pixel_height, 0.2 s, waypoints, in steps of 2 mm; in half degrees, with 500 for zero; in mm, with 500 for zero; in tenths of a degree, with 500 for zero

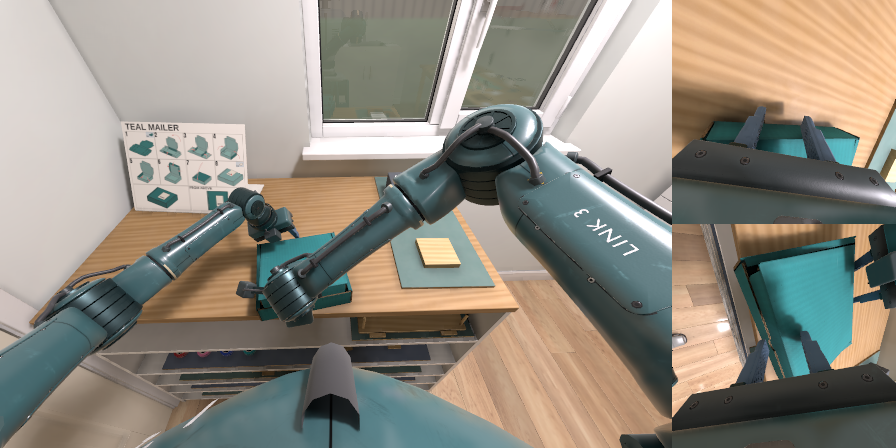R -80 485 293, -8 85 52, -16 -52 84, 45. L -147 526 500, 25 90 34, 93 -32 16, 50. Base. Camera 1420, 0 68 73, 100 0 0

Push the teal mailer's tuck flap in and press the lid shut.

R299295467500500500498 L286237447500500500500 B500500500
